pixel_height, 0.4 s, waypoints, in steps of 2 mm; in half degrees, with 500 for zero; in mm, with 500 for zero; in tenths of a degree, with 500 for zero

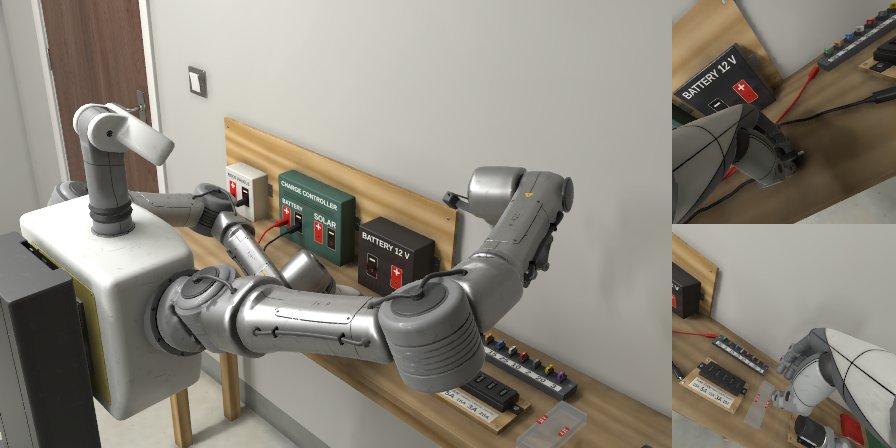R 309 660 1087, 0 100 0, 72 0 69, 25, tips 15 30 134, 26 71 135, 7 71 135, -11 44 71. L 43 982 1382, 6 100 -1, -70 4 -72, 10, tips 16 -37 134, 25 -63 136, 7 -64 135, -11 -44 65. Base. Camera 1859, 0 45 89, 100 -1 0

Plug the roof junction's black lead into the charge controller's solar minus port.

R514280599500500500501t500499500i500500501m500500500r500500500 L347316457500500501490t503474489i498514495m499513494r500499496 B500501500
